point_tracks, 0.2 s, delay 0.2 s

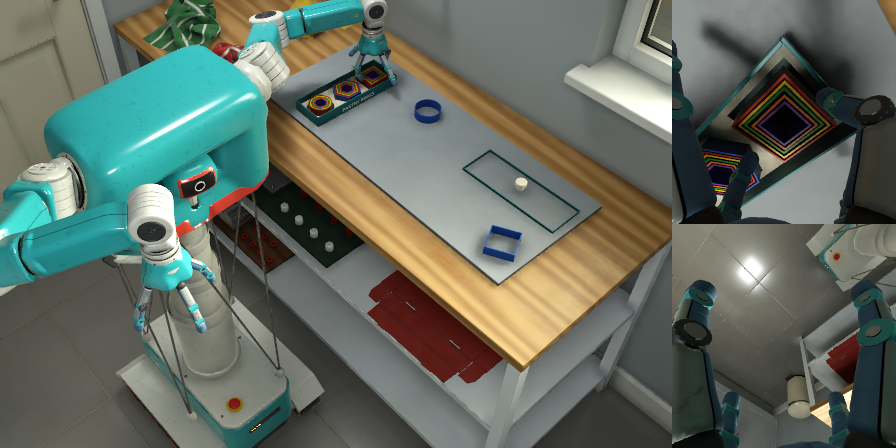R -269 128 1328, 2 67 75, 74 -51 44, 126, tips 0 -73 123, 72 0 123, 0 72 123, -72 0 123. L 105 -440 2270, 3 68 74, 77 -49 42, 71, tips 0 42 123, 93 0 111, 0 -42 123, -92 0 112. Base. Camera 1459, -2 -67 -75
0: (161.6, 253.7, 1.238)
1: (137.6, 324.0, 1.296)
2: (209.8, 275.8, 1.360)
3: (0.000, -0.073, 0.123)
4: (0.072, 0.000, 0.123)
5: (0.000, 0.072, 0.123)
6: (-0.072, 0.000, 0.123)
10: (371.7, 34.0, 2.181)
11: (383.3, 63.3, 2.289)
12: (359.6, 76.2, 2.251)
13: (0.000, 0.042, 0.123)
14: (0.093, 0.000, 0.111)
15: (0.000, -0.042, 0.123)
16: (-0.092, 0.000, 0.112)
base: (0.000, 0.000, 0.000)

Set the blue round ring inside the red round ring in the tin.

0: (161.7, 253.8, 1.238)
1: (137.7, 324.1, 1.296)
2: (209.9, 275.9, 1.360)
10: (371.8, 32.8, 2.178)
11: (383.5, 62.1, 2.286)
12: (359.6, 75.1, 2.248)
13: (0.000, 0.043, 0.123)
14: (0.095, 0.000, 0.109)
16: (-0.096, 0.000, 0.108)
